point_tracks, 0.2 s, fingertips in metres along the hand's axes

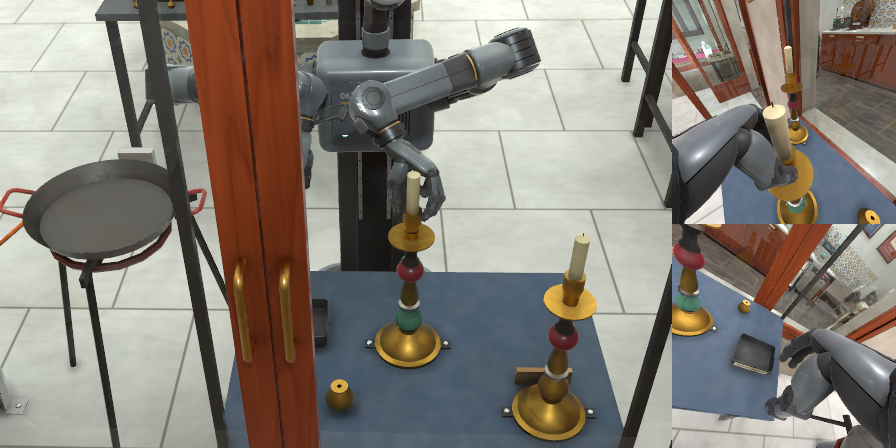R -80 -68 1824, 3 79 61, -34 58 -74, 60, tips 17 8 123, 27 85 125, 6 85 124, -13 40 67. L 143 -24 1576, -9 98 18, -97 -13 22, 35, tips 15 -21 123, 26 -72 125, 6 -73 125, -14 -43 56. Base. Camera 1314, -3 -79 -61
0: (295.3, 145.1, 1.750)
1: (305.2, 181.6, 1.854)
2: (291.6, 202.2, 1.794)
3 thumb: (0.017, 0.008, 0.123)
4 index: (0.027, 0.085, 0.125)
5 middle: (0.006, 0.085, 0.124)
6 ring: (-0.013, 0.040, 0.067)
10: (418.2, 146.7, 1.554)
11: (396.8, 208.3, 1.582)
12: (425.3, 212.0, 1.570)
13 thumb: (0.015, -0.021, 0.123)
14 index: (0.026, -0.072, 0.125)
15 middle: (0.006, -0.073, 0.125)
16 ring: (-0.014, -0.043, 0.056)
base: (0.000, 0.000, 0.000)

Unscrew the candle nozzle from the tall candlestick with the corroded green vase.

0: (296.3, 144.8, 1.750)
1: (306.0, 181.3, 1.854)
2: (292.4, 201.9, 1.794)
10: (431.9, 150.4, 1.546)
11: (398.5, 204.5, 1.593)
12: (425.7, 216.9, 1.561)
13 thumb: (0.015, -0.018, 0.123)
14 index: (0.026, -0.076, 0.125)
15 middle: (0.006, -0.076, 0.125)
16 ring: (-0.014, -0.041, 0.062)
